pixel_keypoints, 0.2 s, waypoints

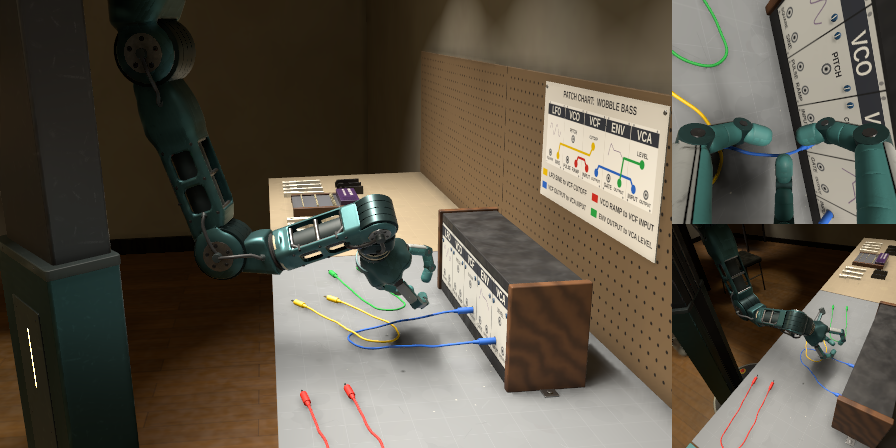R 162 125 1368, 64 52 56, 73 -20 -65, 28, tips 0 -22 137, 19 11 137, -19 11 137. Base. Camera 576, -2 -96 -27

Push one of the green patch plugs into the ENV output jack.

R539538539561585542583576545i500500500m500500500 B500500500
